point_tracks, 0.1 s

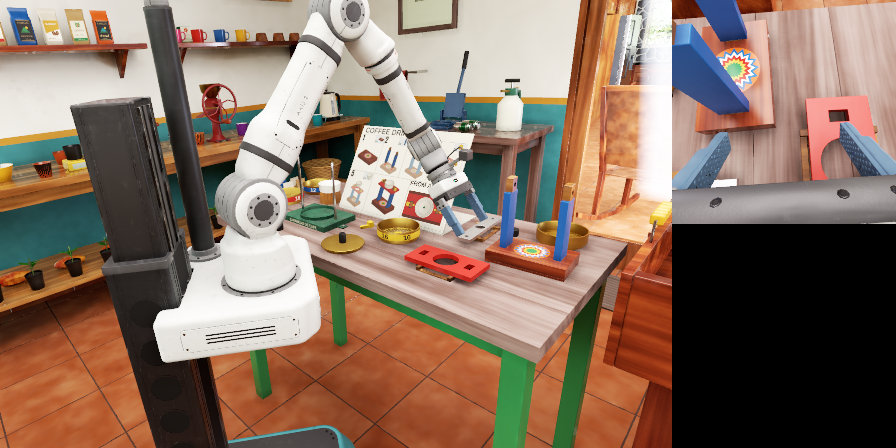R 325 -2 1002, 48 87 -11, -69 30 -65, 106. Base. Camera 477, -6 -93 -36
0: (444.4, 179.3, 1.015)
1: (481.8, 214.4, 1.043)
2: (456.6, 230.2, 0.961)
base: (0.000, 0.000, 0.000)

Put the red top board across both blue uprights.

0: (439.1, 184.8, 0.991)
1: (470.8, 223.5, 1.033)
2: (444.0, 239.8, 0.951)
